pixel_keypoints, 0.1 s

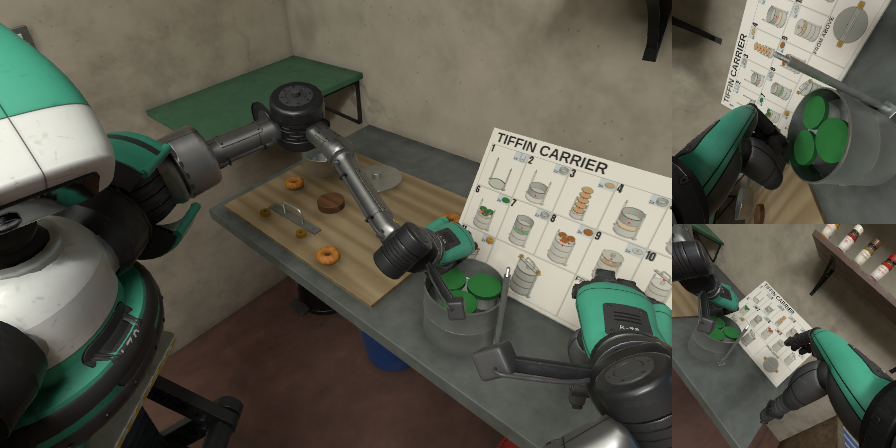R 265 128 498, 23 50 83, 30 -85 43, 96, tips 15 -12 123, 21 106 124, 4 106 125, -13 107 122, -28 104 102. L 195 74 819, 5 41 91, -84 51 -18, 0, tips 21 -44 80, 17 -47 124, 6 -43 74, -10 -40 66, -22 -39 60. Base. Camera 706, -10 -79 -60

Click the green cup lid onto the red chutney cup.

R771615500t500500500i500500500r500500500 L622534512604574511613565511t500500500i500498500m500500501r500501500l500500500 B500500500
